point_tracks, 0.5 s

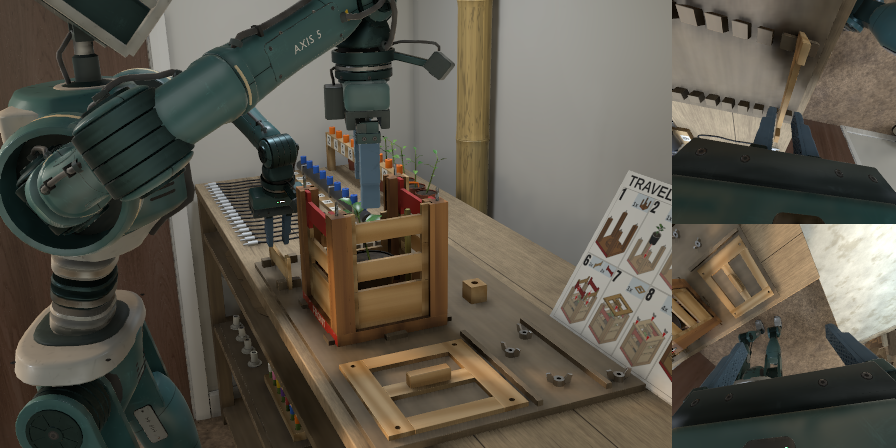R 36 -49 865, 4 94 33, 3 33 -94, 110. L -123 31 1568, -5 83 55, -94 14 -30, 22. Base. Camera 638, -4 -94 -33
0: (362.9, 76.8, 0.826)
1: (362.1, 166.5, 0.927)
2: (369.7, 197.4, 0.804)
10: (276.8, 188.8, 1.501)
11: (266.9, 239.2, 1.561)
12: (286.4, 236.2, 1.574)
base: (0.000, 0.000, 0.000)

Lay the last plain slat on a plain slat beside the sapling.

0: (362.7, 77.0, 0.826)
1: (362.0, 166.8, 0.927)
2: (369.5, 197.7, 0.804)
10: (276.7, 193.2, 1.504)
11: (267.0, 243.3, 1.564)
12: (286.4, 240.2, 1.577)
